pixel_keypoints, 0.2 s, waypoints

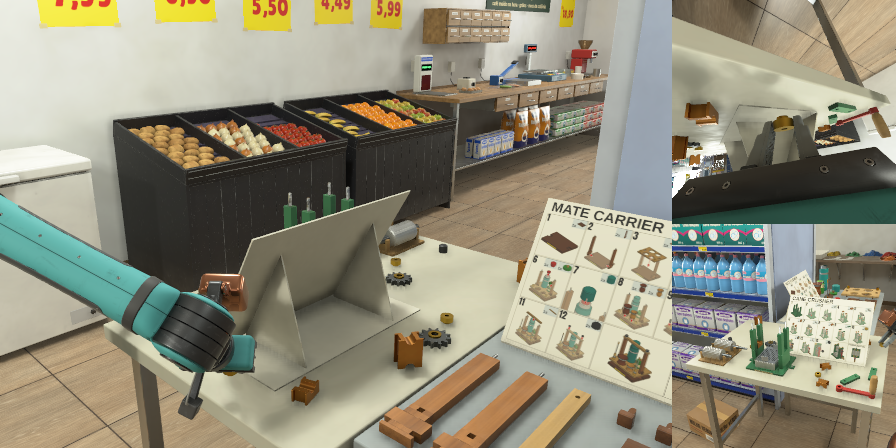R -175 233 953, 3 42 91, -100 -2 5, 27. Base. Camera 1401, 0 -95 -31

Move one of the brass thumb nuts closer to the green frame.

R377685498400709499388708498 B500500500
